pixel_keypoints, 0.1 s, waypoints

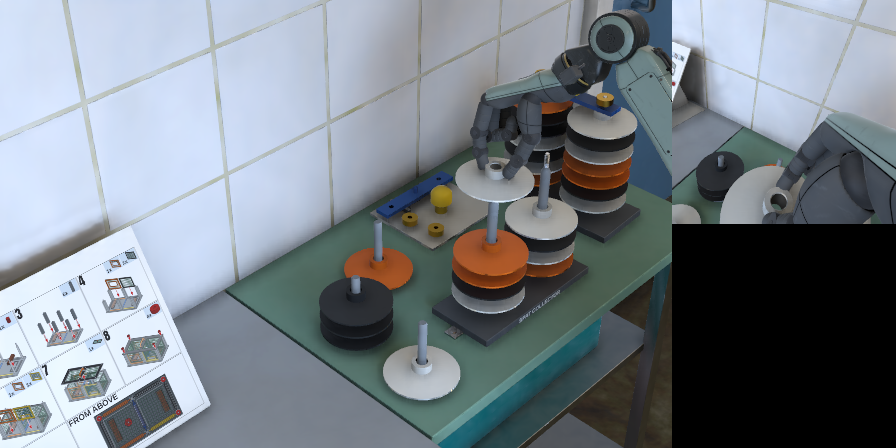R 243 -93 1681, -21 93 31, -77 -35 52, 14, tips 20 32 148, 21 76 150, 8 54 76, -13 51 68. Base. Camera 1213, -3 -81 -59

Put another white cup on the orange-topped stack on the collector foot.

R678310507663426509653419505t501512497i502489497m500499500r500499501 B500500500
